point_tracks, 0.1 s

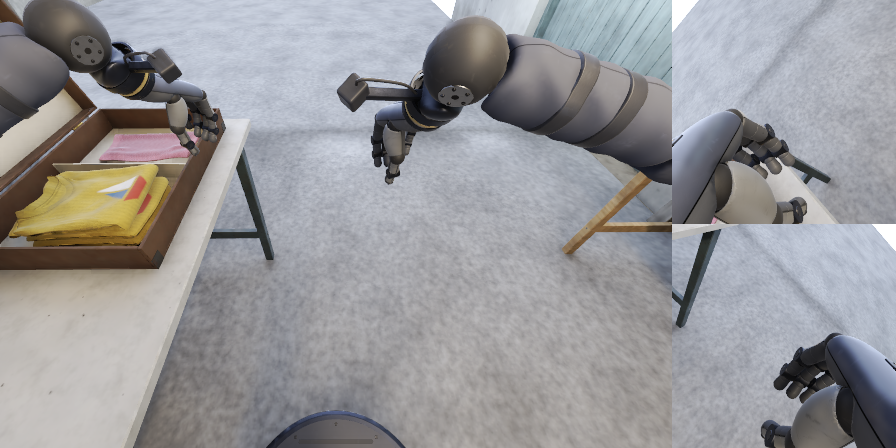R 84 -95 474, 0 66 75, -19 -73 65, 30, tips 15 24 124, 21 70 125, 4 69 125, -12 70 122, -28 72 109. L -252 -155 526, 0 66 75, -33 71 -62, 31, tips 15 -24 125, 21 -69 126, 4 -69 125, -13 -70 121, -28 -71 109. Base. Head 0 49. Camera 486, 0 -66 -75
0: (396.5, 95.7, 0.385)
1: (389.4, 176.2, 0.458)
2: (380.2, 158.2, 0.491)
3: (0.015, 0.024, 0.124)
4: (0.021, 0.070, 0.125)
5: (0.004, 0.069, 0.125)
6: (-0.012, 0.070, 0.122)
7: (-0.028, 0.072, 0.109)
10: (172.8, 72.3, 0.436)
11: (192.0, 147.6, 0.510)
12: (208.9, 133.4, 0.542)
13: (0.015, -0.024, 0.125)
14: (0.021, -0.069, 0.126)
15: (0.004, -0.069, 0.125)
16: (-0.013, -0.070, 0.121)
17: (-0.028, -0.071, 0.109)
base: (0.000, 0.000, 0.000)
head: (-0.001, 0.850)

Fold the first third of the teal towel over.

0: (396.5, 95.7, 0.385)
1: (389.4, 176.1, 0.458)
2: (380.3, 158.2, 0.491)
13: (0.014, -0.024, 0.124)
base: (-0.065, 0.000, 0.001)
